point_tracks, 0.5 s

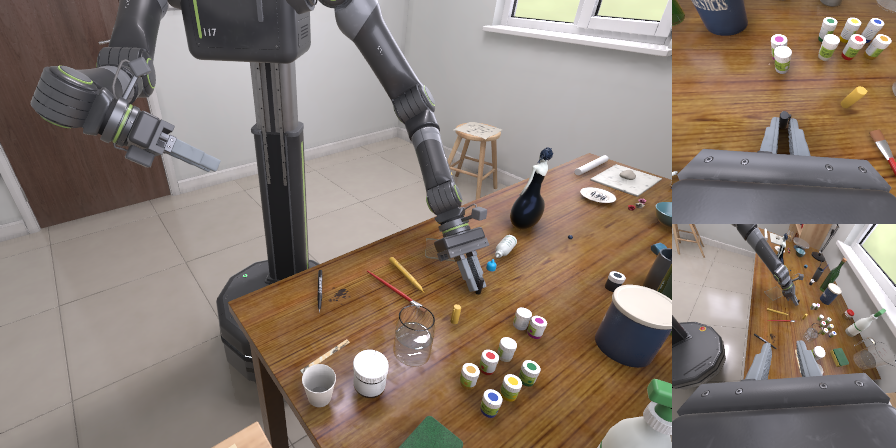R -211 -100 664, 78 36 51, 50 11 -86, 36. L 317 136 911, 31 94 -17, -90 23 -36, 13. Camera 626, 0 -84 -54
0: (131.2, 127.3, 0.603)
1: (203.0, 162.7, 0.688)
2: (210.9, 162.0, 0.640)
10: (456.4, 233.4, 0.931)
11: (469.5, 285.5, 0.905)
12: (481.1, 281.3, 0.917)

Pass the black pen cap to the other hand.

0: (143.1, 133.5, 0.612)
1: (212.7, 167.8, 0.697)
2: (221.1, 167.5, 0.649)
10: (455.4, 218.5, 0.909)
11: (470.1, 270.9, 0.884)
12: (477.5, 268.6, 0.890)
